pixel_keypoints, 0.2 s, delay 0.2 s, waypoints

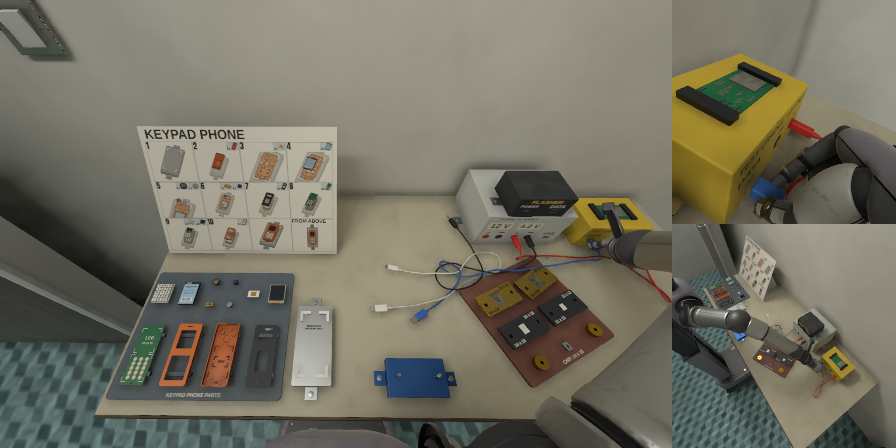R 633 52 654, -3 11 99, 100 0 3, 3, tips 13 28 104, 13 51 105, 5 37 53, -9 36 47. Base. Camera 587, 0 -61 -79

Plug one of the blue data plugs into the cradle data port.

R821544488754539492767539491t501494500i500506500m500500500r500500502 B500500500
